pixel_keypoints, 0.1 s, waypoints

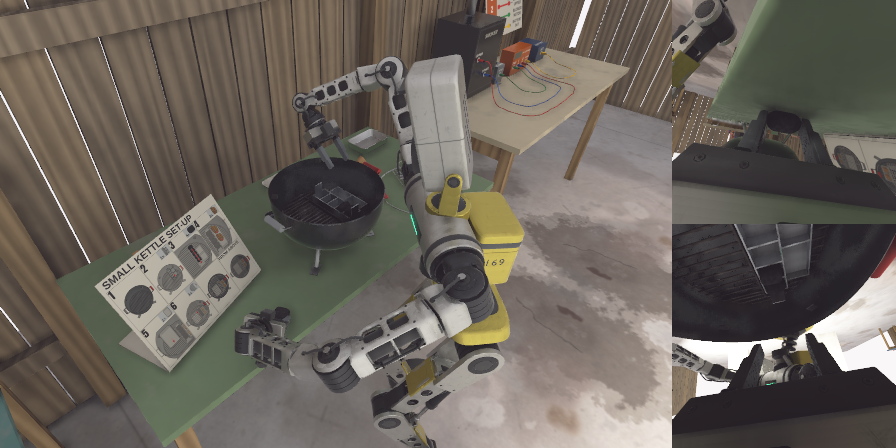R 5 -201 1352, 51 86 5, 71 -45 54, 59. L -168 275 1252, 24 -5 97, -96 -19 22, 44. Base. Camera 1773, 0 -77 -64

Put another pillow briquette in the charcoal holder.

R482355500492411500509397500 L427649473434629475452633477 B500500500
